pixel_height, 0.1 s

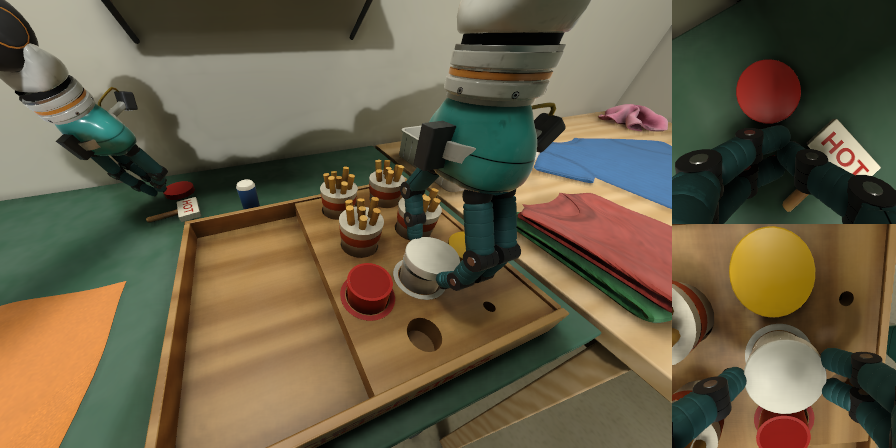R 106 185 177, 0 100 -3, 34 -3 -94, 50, tips 0 -34 145, 12 33 146, -12 33 146. L -327 221 374, 8 94 33, 97 0 -24, 0, tips 0 4 145, 12 -4 147, -12 -6 146. Base. Head -20 40. Camera 271, 0 64 76, 100 0 0

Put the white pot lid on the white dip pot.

R431248085500500500486t500507498i500496500m500494499 L155183050t500498499i500502499m500500499 B500500500
